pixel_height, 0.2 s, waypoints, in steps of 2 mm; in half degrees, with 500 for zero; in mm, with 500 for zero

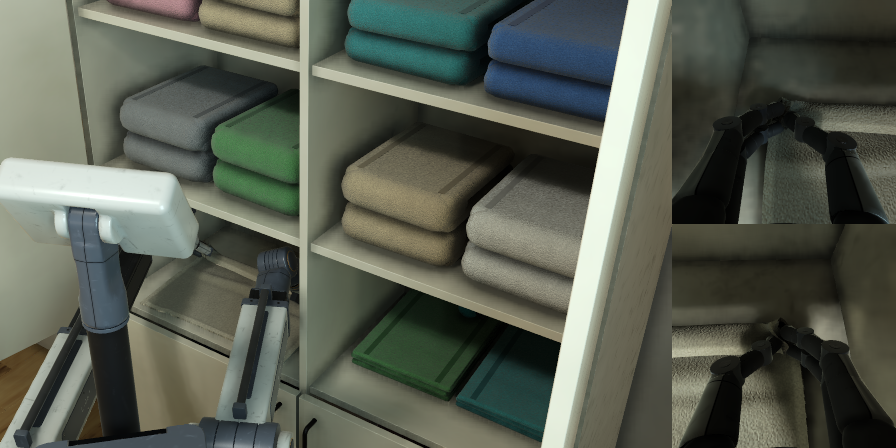R -1 1125 1587, 39 73 56, 85 -4 -53, 0, tips 0 -11 145, 12 4 146, -12 9 148. L -300 1125 1776, 36 70 61, 85 3 -53, 0, tips 0 8 144, 12 -8 146, -12 -7 145. Camera 2026, 1 51 86, 100 -2 0

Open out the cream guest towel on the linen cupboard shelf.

R325298446500500499499t500513494i500491496m500487495 L205251446502500501500t500488494i500509497m500509497
